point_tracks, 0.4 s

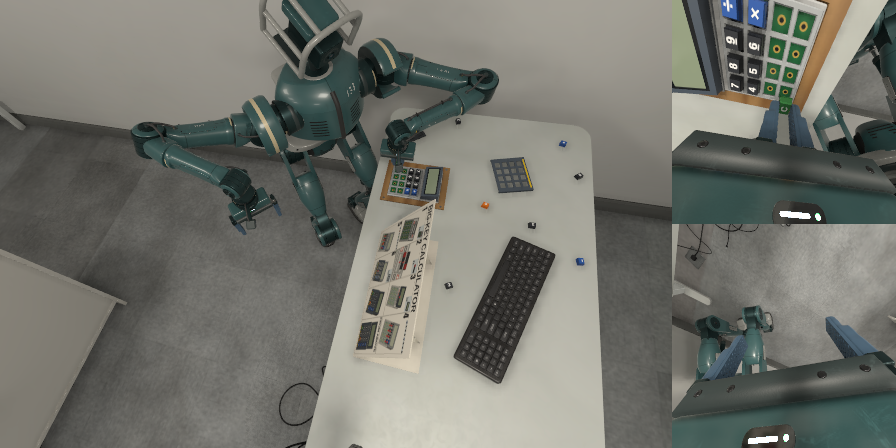R -230 -8 1109, 12 46 88, -87 48 -13, 110. L 223 -222 1300, 17 27 95, -96 -17 22, 15. Base. Camera 1134, -12 -45 -88
0: (246.7, 200.1, 1.003)
1: (278.7, 210.1, 1.117)
2: (240.7, 230.6, 1.100)
10: (397.0, 145.3, 1.186)
11: (392.2, 160.5, 1.303)
12: (402.1, 161.8, 1.296)
base: (0.000, 0.000, 0.000)

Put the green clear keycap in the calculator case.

10: (397.0, 148.0, 1.199)
11: (392.7, 162.9, 1.316)
12: (401.7, 164.1, 1.309)
